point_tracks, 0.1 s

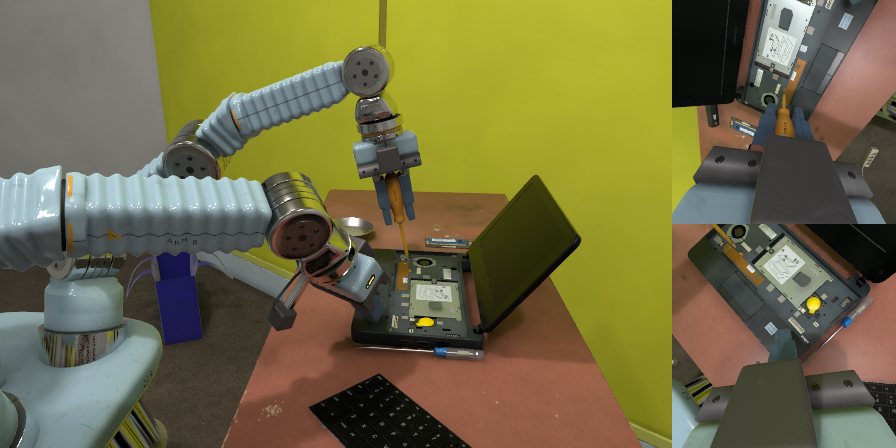R 50 115 722, 43 56 71, 74 24 -63, 0. L 99 -17 845, 23 92 31, -97 22 7, 25. Camera 415, -1 -93 -37
0: (333.7, 263.3, 0.637)
1: (366.1, 305.4, 0.729)
2: (377.7, 310.3, 0.716)
10: (382.2, 138.3, 0.808)
11: (383.5, 215.3, 0.846)
12: (411.4, 209.1, 0.843)

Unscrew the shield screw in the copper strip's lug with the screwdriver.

0: (334.1, 265.0, 0.638)
1: (366.1, 306.9, 0.730)
2: (377.8, 312.0, 0.717)
10: (382.6, 139.0, 0.807)
11: (392.2, 212.9, 0.850)
12: (403.4, 212.7, 0.839)
